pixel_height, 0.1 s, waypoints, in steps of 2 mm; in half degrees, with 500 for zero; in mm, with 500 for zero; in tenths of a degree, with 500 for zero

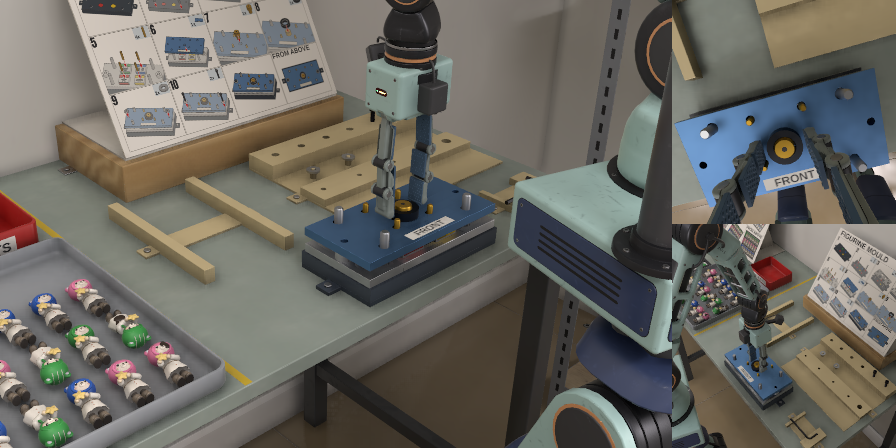R 97 545 1086, 0 100 0, 74 0 68, 49. Base. Camera 1436, 1 48 88, 100 -2 0

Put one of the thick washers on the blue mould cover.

R395177453501499500487 B500500500
